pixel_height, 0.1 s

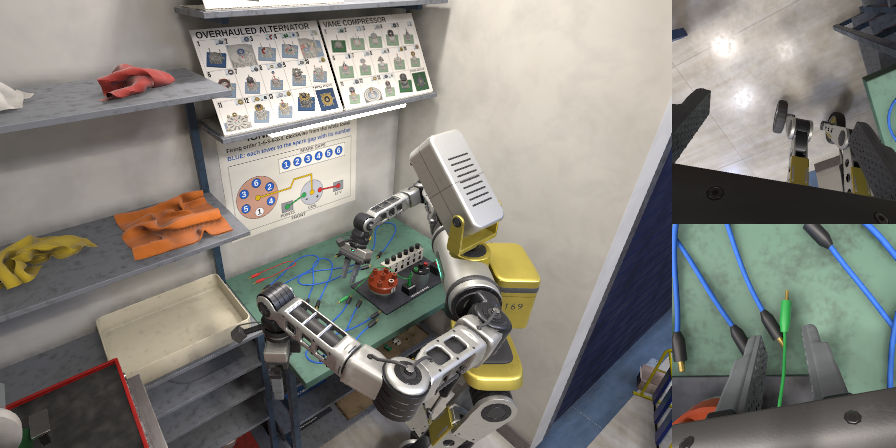R 39 947 1197, -27 92 -30, -74 0 67, 29. L -123 774 640, 0 100 0, 5 0 100, 110. Base. Camera 1043, 0 52 86, 100 1 0

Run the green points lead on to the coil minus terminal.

R347276097500500500500 L282370269 B500500500
